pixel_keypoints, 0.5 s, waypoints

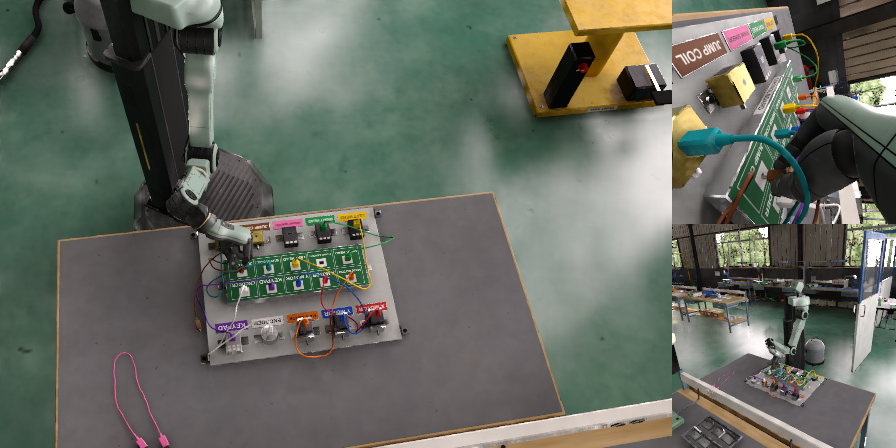R -276 121 2064, 13 89 43, 98 -17 4, 2, tips 13 39 150, 22 64 151, 8 54 75, -14 52 67. Base. Camera 2754, 8 -48 -87

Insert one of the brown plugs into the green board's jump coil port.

R398505500403560500409560500t507523494i503483494m500500500r500499501 B500500501
